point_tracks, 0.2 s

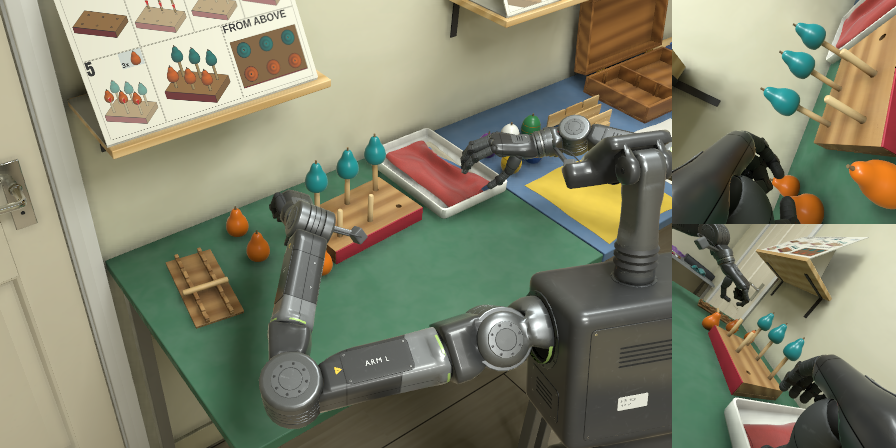R 323 -109 1722, -58 62 53, -82 -45 -36, 62, tips 15 8 124, 21 85 125, 4 85 125, -13 86 121, -27 88 109. L -97 11 1548, -36 49 79, -4 84 -54, 11, tips 17 -29 107, 18 -65 108, 7 -43 74, -10 -40 67, -22 -39 60. Base. Camera 1083, 0 -78 -62
0: (515.9, 138.3, 1.658)
1: (492.0, 183.0, 1.737)
2: (464.7, 165.8, 1.707)
3: (0.015, 0.008, 0.124)
4: (0.021, 0.085, 0.125)
5: (0.004, 0.085, 0.125)
6: (-0.013, 0.086, 0.121)
7: (-0.027, 0.088, 0.109)
10: (306.9, 198.1, 1.453)
11: (286.5, 235.0, 1.540)
12: (287.6, 222.1, 1.556)
13: (0.017, -0.029, 0.107)
14: (0.018, -0.065, 0.108)
15: (0.007, -0.043, 0.074)
16: (-0.010, -0.040, 0.067)
17: (-0.022, -0.039, 0.060)
base: (0.000, 0.000, 0.000)

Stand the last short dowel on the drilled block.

0: (515.8, 138.4, 1.658)
1: (492.0, 183.1, 1.737)
2: (464.5, 165.8, 1.707)
3: (0.015, 0.007, 0.124)
10: (290.0, 202.2, 1.450)
11: (275.1, 241.0, 1.538)
12: (275.3, 227.9, 1.554)
13: (0.017, -0.028, 0.106)
14: (0.017, -0.065, 0.109)
16: (-0.010, -0.039, 0.066)
17: (-0.021, -0.040, 0.060)
